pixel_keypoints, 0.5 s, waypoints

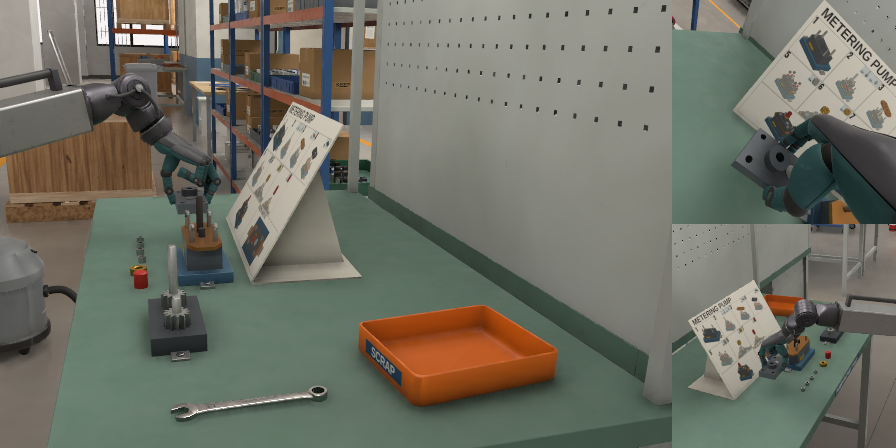R -291 -55 1325, -3 96 26, 96 -5 29, 52, tips 15 13 123, 24 80 123, 7 80 123, -8 29 64, -17 31 56. Base. Camera 388, 3 -96 -26

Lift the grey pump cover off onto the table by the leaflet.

R354419512342506514370504510t504539486i498477496m499479493r500500499l501500501 B500500500
